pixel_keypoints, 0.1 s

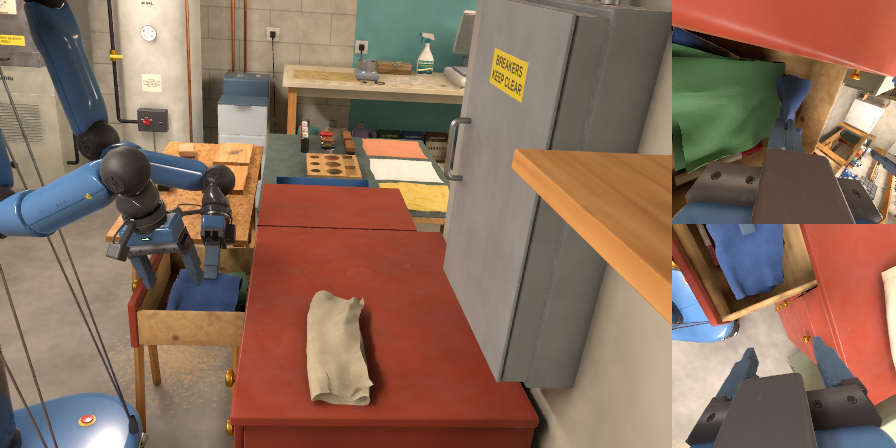R -287 95 1071, 18 80 58, 98 -8 -19, 79. L -273 111 1328, -1 95 -32, 8 -32 -94, 3. Base. Camera 1530, 6 -91 -40

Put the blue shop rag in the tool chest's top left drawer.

R314498500 L380502513376576513377579508 B500500500
